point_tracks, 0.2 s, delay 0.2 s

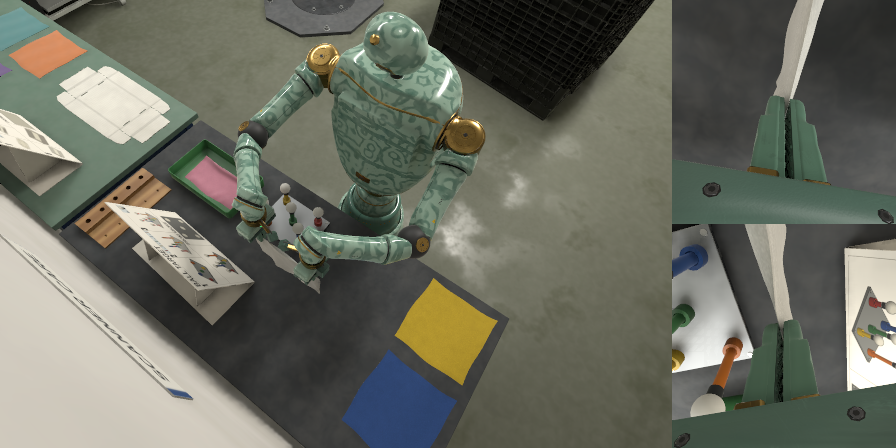R -230 38 1135, -4 46 89, -59 71 -40, 2. L -66 150 1083, -4 48 88, 59 -70 41, 2. Base. Camera 1227, 4 -47 -88
0: (254.2, 216.7, 1.029)
1: (262.6, 232.8, 1.139)
2: (257.7, 238.0, 1.131)
10: (311.8, 257.8, 0.977)
11: (314.7, 271.2, 1.087)
12: (310.0, 276.9, 1.078)
base: (0.000, 0.000, 0.000)

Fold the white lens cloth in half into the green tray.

0: (254.2, 216.6, 1.029)
1: (262.4, 232.8, 1.139)
2: (257.9, 237.7, 1.131)
10: (311.8, 257.6, 0.977)
11: (314.5, 271.3, 1.087)
12: (310.3, 276.4, 1.078)
base: (-0.002, -0.110, -0.002)
